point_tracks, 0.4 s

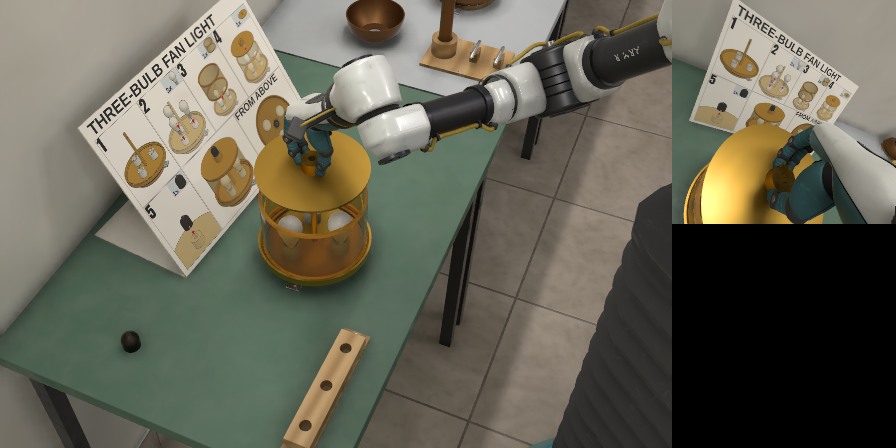R -39 -96 1293, 0 67 74, -64 -57 51, 24, tips 15 24 124, 24 61 125, 6 63 125, -10 42 56, -22 42 50. Base. Camera 1115, -1 -66 -75
0: (306.8, 96.5, 1.203)
1: (318.1, 166.8, 1.281)
2: (299.7, 151.3, 1.304)
3: (0.015, 0.024, 0.124)
4: (0.024, 0.061, 0.125)
5: (0.006, 0.063, 0.125)
6: (-0.010, 0.042, 0.056)
7: (-0.022, 0.042, 0.050)
base: (0.000, 0.000, 0.000)

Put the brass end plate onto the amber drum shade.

0: (307.3, 103.7, 1.213)
1: (315.0, 170.8, 1.294)
2: (302.9, 160.6, 1.309)
3: (0.018, 0.050, 0.115)
4: (0.022, 0.049, 0.120)
5: (0.005, 0.050, 0.118)
